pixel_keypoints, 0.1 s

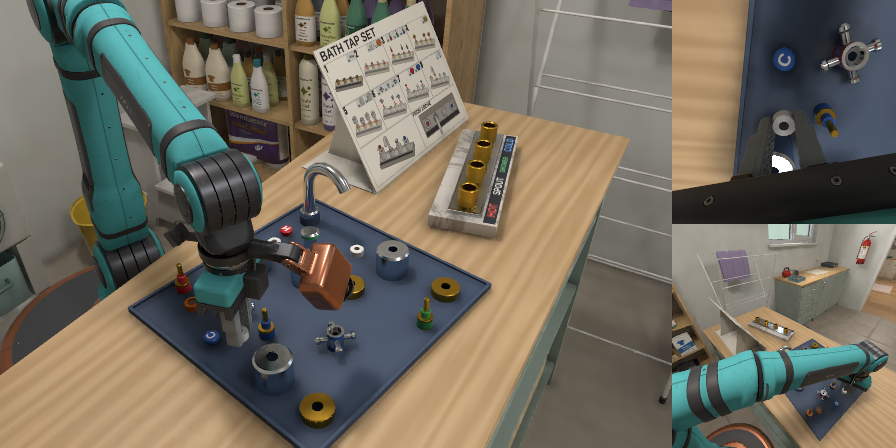R -133 144 825, 1 82 58, 28 -56 78, 22. Base. Camera 652, -1 -82 -58

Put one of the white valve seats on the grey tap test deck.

R412477494418592505423579484 B500500500
